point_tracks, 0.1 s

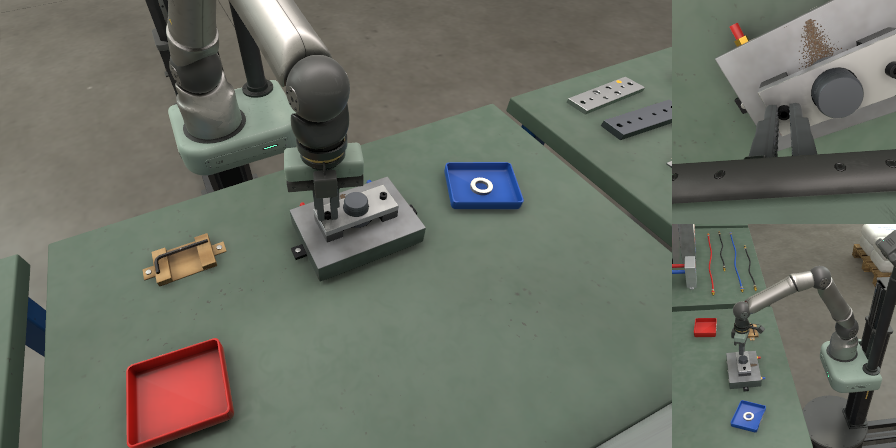R -14 -21 662, 3 64 77, 100 -9 3, 11. Camera 1443, -4 -63 -77
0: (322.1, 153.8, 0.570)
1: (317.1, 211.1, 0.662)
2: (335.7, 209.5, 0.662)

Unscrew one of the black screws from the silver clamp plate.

0: (321.8, 154.3, 0.571)
1: (321.0, 213.0, 0.660)
2: (331.1, 207.7, 0.667)
